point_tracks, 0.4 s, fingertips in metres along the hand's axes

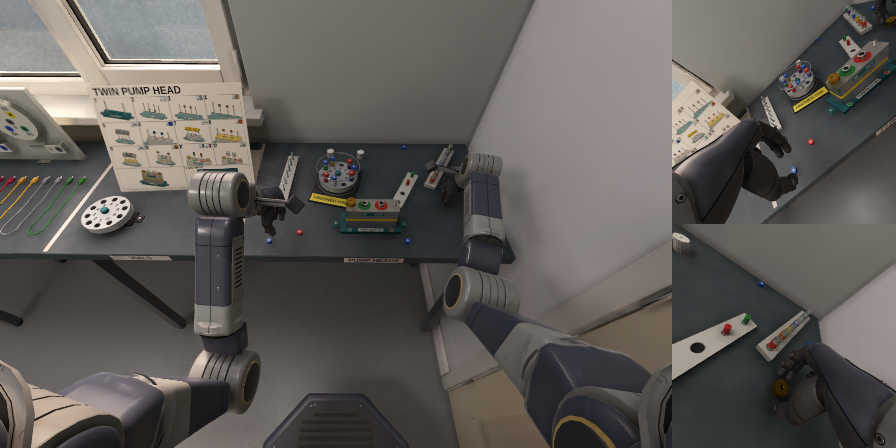R 337 -84 849, 0 62 79, 27 -76 59, 34, tips 15 22 124, 24 71 125, 6 71 125, -10 40 66, -21 39 60. L -140 -2 638, -1 62 78, -14 78 -62, 31, tips 15 -24 124, 24 -70 125, 6 -70 125, -10 -40 66, -22 -39 59. Base. Head 0 52. Camera 636, 0 -61 -79
0: (459.2, 164.8, 0.755)
1: (445.0, 201.8, 0.833)
2: (445.7, 189.4, 0.865)
3 thumb: (0.015, 0.022, 0.124)
4 index: (0.024, 0.071, 0.125)
5 middle: (0.006, 0.071, 0.125)
6 ring: (-0.010, 0.040, 0.066)
7 little: (-0.021, 0.039, 0.060)
10: (263.9, 183.9, 0.544)
11: (271.0, 230.9, 0.623)
12: (276.9, 213.8, 0.654)
13 thumb: (0.015, -0.024, 0.124)
14 index: (0.024, -0.070, 0.125)
15 middle: (0.006, -0.070, 0.125)
16 ring: (-0.010, -0.040, 0.066)
17 little: (-0.022, -0.039, 0.059)
base: (0.000, 0.000, 0.000)
head: (0.001, 0.907)

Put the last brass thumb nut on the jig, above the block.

0: (459.4, 164.6, 0.754)
1: (445.3, 200.4, 0.836)
2: (445.8, 190.2, 0.862)
3 thumb: (0.015, 0.027, 0.124)
4 index: (0.024, 0.067, 0.125)
5 middle: (0.006, 0.067, 0.125)
10: (263.9, 183.9, 0.545)
11: (271.0, 231.0, 0.623)
12: (277.0, 213.8, 0.654)
14 index: (0.024, -0.070, 0.126)
15 middle: (0.007, -0.070, 0.125)
17 little: (-0.021, -0.039, 0.059)
